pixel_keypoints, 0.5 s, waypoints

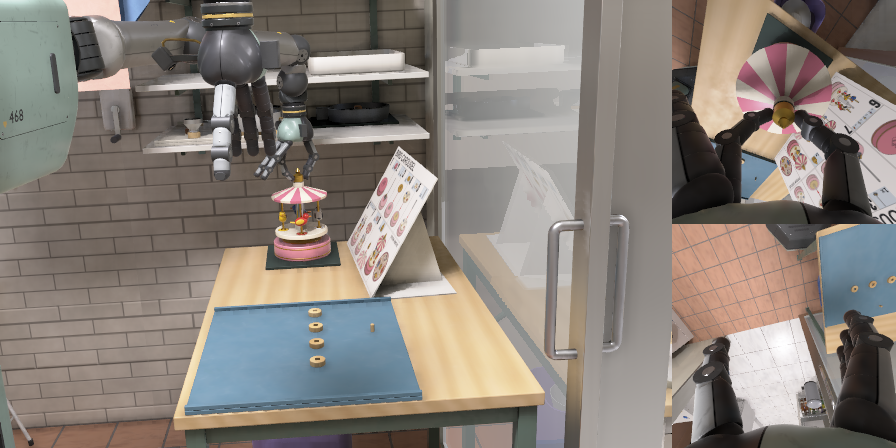R -118 -85 873, 4 96 27, 12 -27 96, 126, tips 0 -75 145, 23 74 147, 0 74 147, -23 74 147. L -97 -128 1845, 5 96 26, 88 -17 45, 21, tips 0 20 146, 23 -102 129, 0 -19 148, -23 -102 129. Base. Camera 591, -4 -96 -27

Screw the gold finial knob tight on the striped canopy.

R394243500t500500500i500500500m500500500r500500500 L459354500466423498457426502t500469482i500511509m500546468r500510509 B500500500
